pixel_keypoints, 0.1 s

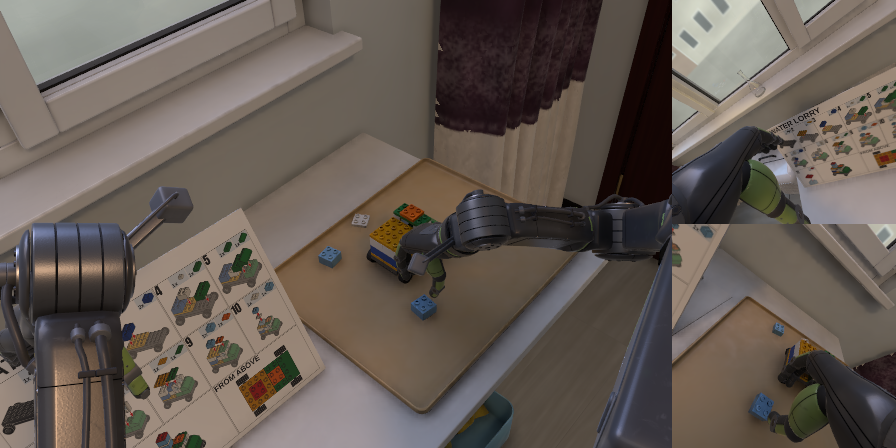R 144 95 1002, 10 73 68, -60 -50 63, 43, tips 15 19 124, 24 77 125, 6 77 125, -10 40 66, -21 39 59. L -233 134 583, 10 73 67, 84 30 -45, 96, tips 15 12 123, 21 -106 124, 4 -106 125, -13 -107 122, -28 -104 102. Base. Camera 835, -9 -73 -67

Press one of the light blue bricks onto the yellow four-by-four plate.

R584522512596612512573583509t500498501i500499500m500500501r500500501l500500501 L210580500 B500500500
